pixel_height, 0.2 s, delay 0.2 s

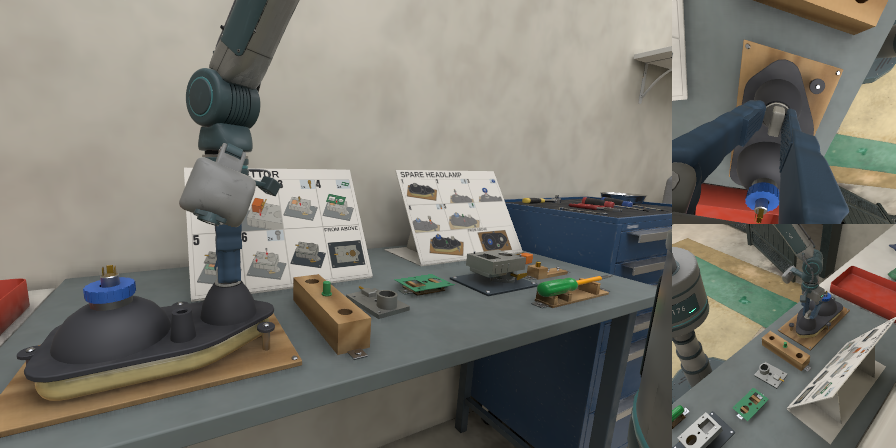R -158 169 488, 0 100 -2, 39 -2 -92, 25. Base. Camera 285, 0 18 98, 100 -2 0

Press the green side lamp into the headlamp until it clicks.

R234244159504511506503 B500500500
